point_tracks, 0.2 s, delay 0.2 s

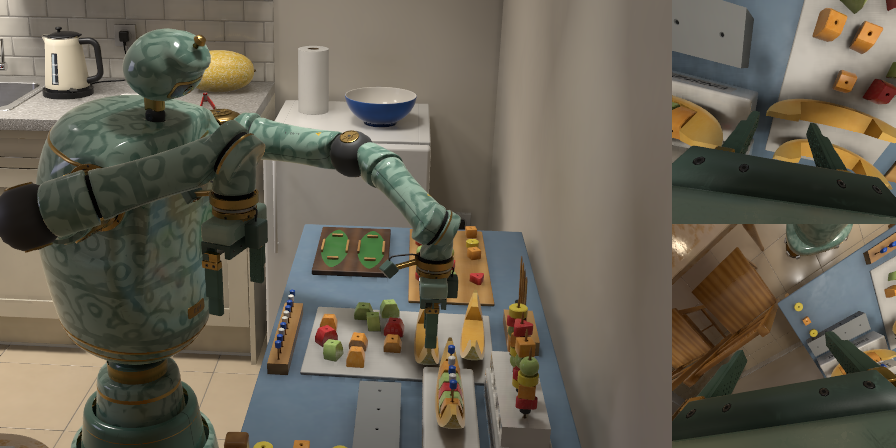R -144 96 1366, -1 93 36, 41 -33 85, 110. L 175 200 1732, -1 93 36, 7 -36 93, 67. Base. Camera 1721, 1 -93 -37
0: (233.7, 212.2, 1.322)
1: (213.5, 307.0, 1.310)
2: (257.7, 272.2, 1.421)
10: (432.5, 271.8, 1.689)
11: (428.6, 320.3, 1.773)
12: (429.8, 342.0, 1.692)
base: (0.000, 0.000, 0.000)

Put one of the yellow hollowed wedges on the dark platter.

0: (233.6, 212.2, 1.322)
1: (213.5, 307.0, 1.310)
2: (257.6, 272.2, 1.421)
10: (431.9, 283.2, 1.697)
11: (428.0, 331.0, 1.780)
12: (429.3, 353.1, 1.700)
base: (0.000, 0.000, -0.001)
